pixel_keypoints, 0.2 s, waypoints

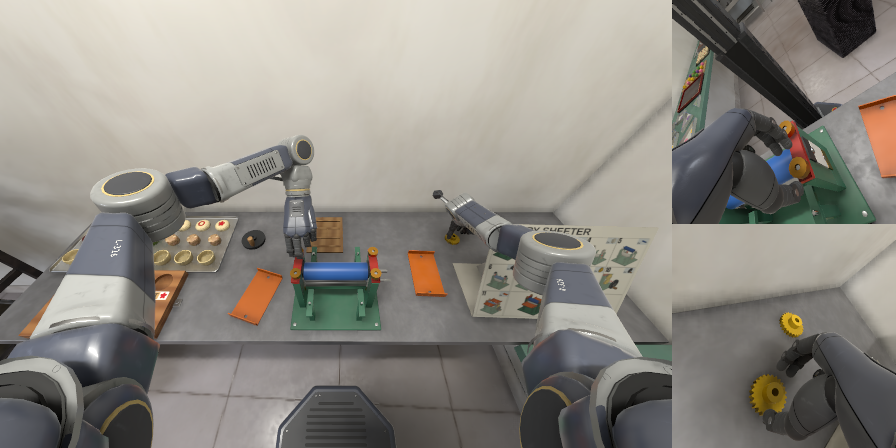R 461 34 865, 0 66 75, 86 -38 33, 49, tips 15 15 124, 24 78 125, 6 79 126, -10 40 66, -22 40 59. L -102 54 599, 0 66 75, -5 -75 66, 40, tips 15 -19 125, 24 -75 126, 6 -75 125, -10 -40 66, -21 -39 59. Base. Head 0 48. Camera 1530, 0 -67 -75

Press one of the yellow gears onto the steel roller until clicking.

R630484513609522510623510514t499500500i500500500m500500499r500500499l500500500 L454482500462518495460541504t500500500i500500500m500500500r500500499l500500499
